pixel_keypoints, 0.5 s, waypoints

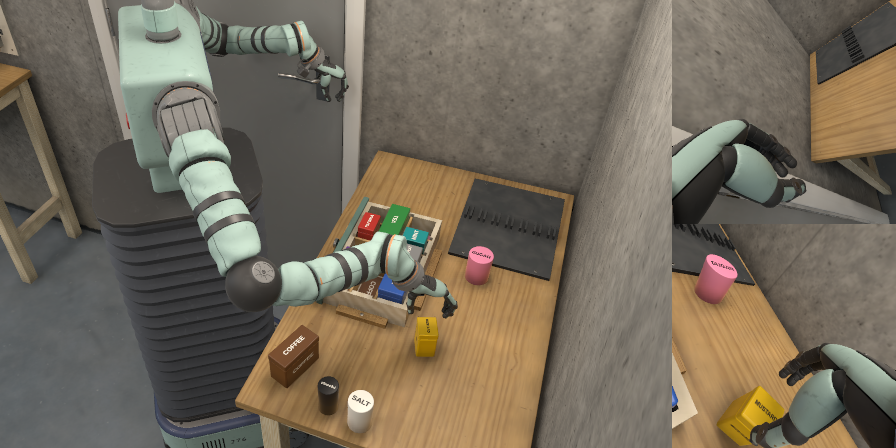R 193 180 1330, -1 74 68, 100 3 -1, 57, tips 13 4 104, 18 74 105, 4 74 105. L -6 -344 1728, -1 73 68, -97 17 -19, 13, tips 13 -26 105, 18 -52 106, 3 -52 105. Base. Camera 1136, 1 -74 -68

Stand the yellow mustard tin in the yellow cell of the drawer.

R598581498575639498609640498t500500500i500500500m500500500 L497250500490311500504309501t500500500i500501500 B501500500
